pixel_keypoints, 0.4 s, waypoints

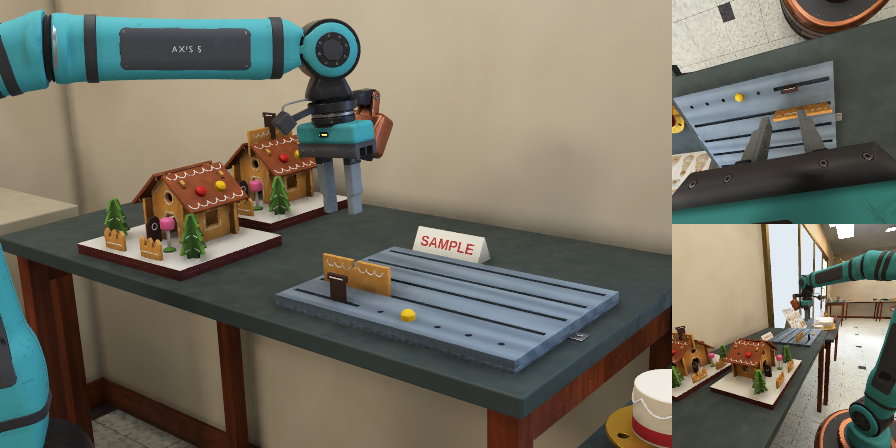R 10 -28 1280, 10 97 21, -75 -7 66, 36. Camera 474, -4 -96 -27

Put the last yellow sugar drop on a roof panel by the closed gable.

R565448442583578448551567448
